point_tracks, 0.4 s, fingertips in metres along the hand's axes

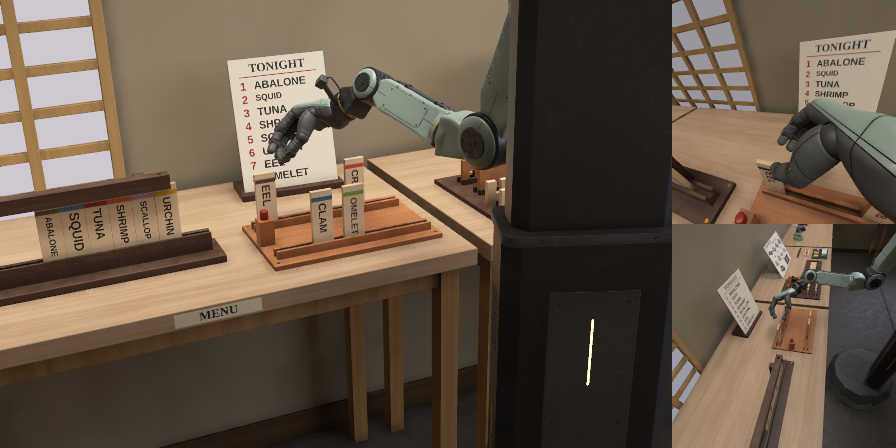R -122 -155 1923, -61 78 9, -37 -39 84, 32, tips 20 30 148, 27 81 150, 5 82 150, -16 82 146. Camera 757, -4 -92 -38
0: (312.7, 107.2, 1.912)
1: (282.7, 155.3, 1.901)
2: (275.1, 147.6, 1.945)
3 thumb: (0.020, 0.030, 0.148)
4 index: (0.027, 0.081, 0.150)
5 middle: (0.005, 0.082, 0.150)
6 ring: (-0.016, 0.082, 0.146)

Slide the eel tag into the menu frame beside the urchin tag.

0: (308.8, 116.5, 1.916)
1: (278.2, 163.9, 1.909)
2: (271.9, 157.3, 1.945)
3 thumb: (0.020, 0.034, 0.148)
4 index: (0.027, 0.075, 0.150)
5 middle: (0.005, 0.077, 0.150)
6 ring: (-0.016, 0.076, 0.146)
